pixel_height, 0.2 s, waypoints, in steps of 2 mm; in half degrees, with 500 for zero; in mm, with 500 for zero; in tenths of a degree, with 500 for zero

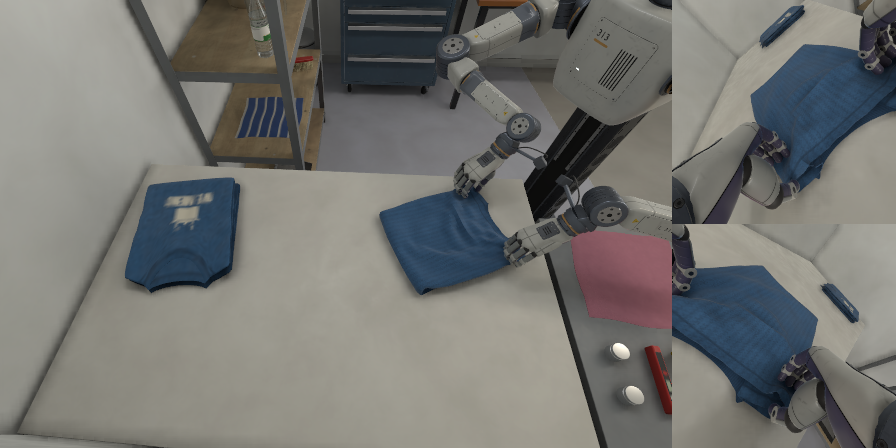R 394 814 636, 0 100 0, -91 0 -41, 34, tips 15 21 124, 21 70 125, 4 70 125, -12 71 121, -28 72 109. L 473 809 426, 0 100 0, 98 0 20, 34, tips 15 -21 124, 21 -70 125, 4 -70 125, -13 -70 122, -28 -74 109. Base. Camera 1641, -2 84 54, 100 2 0

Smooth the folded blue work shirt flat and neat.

R470190413500500500492t500504500i500495500m500495500r500495500l500495500 L517250416500500500492t500496500i500505500m500505500r500505500l500505500 B500500500
